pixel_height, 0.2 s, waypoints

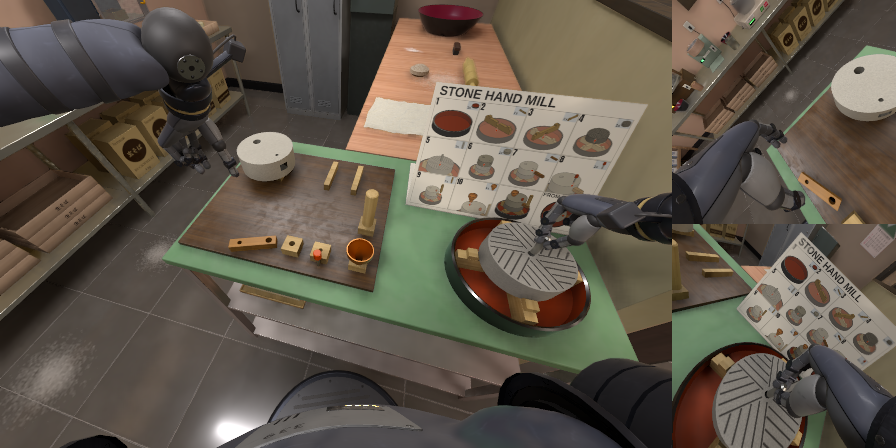R 402 383 264, -4 100 0, 0 0 100, 1, tips 14 38 124, 23 51 125, 7 57 125, -10 43 56, -22 42 51. L -237 312 389, 19 98 -9, 88 -21 -43, 75, tips 15 -2 124, 23 -92 126, 6 -92 125, -10 -40 66, -22 -39 59. Base. Head -7 52. Camera 528, 0 78 62, 100 0 0

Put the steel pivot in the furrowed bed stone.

R542243132500500501499t501514495i498494498m499490495r500500500l500500500 L216167216500500500499t500500500i500500500r500500500l500500500 B500500500
